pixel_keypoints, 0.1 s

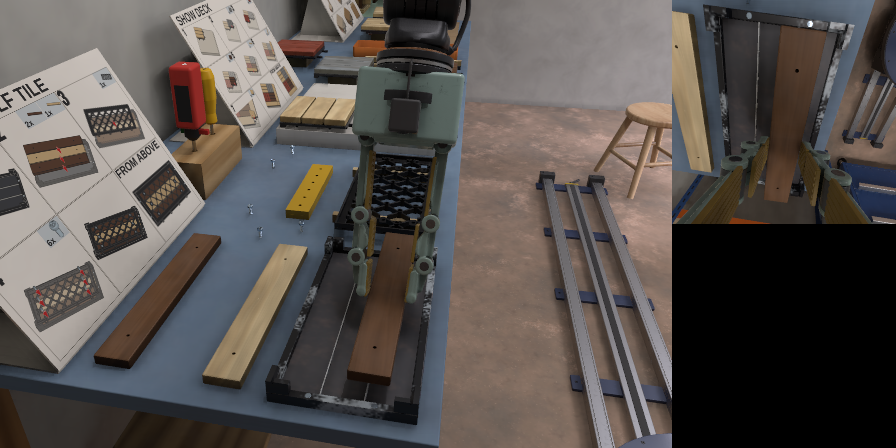R 64 64 718, -11 99 9, 98 12 -17, 44. Camera 452, -1 -87 -50

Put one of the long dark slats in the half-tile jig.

R574433499541577497587585498
